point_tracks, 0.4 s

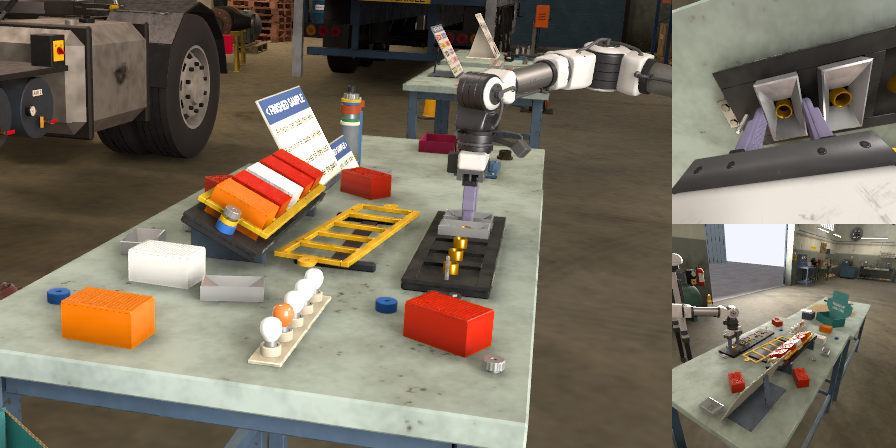R 241 -16 1664, -5 97 25, -23 24 -94, 49. Base. Camera 427, 4 -97 -25
0: (473.7, 148.8, 1.634)
1: (469.6, 209.9, 1.697)
2: (466.2, 218.5, 1.632)
base: (0.000, 0.000, 0.000)

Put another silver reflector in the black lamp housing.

0: (474.2, 146.6, 1.633)
1: (470.3, 207.0, 1.702)
2: (466.3, 217.1, 1.626)
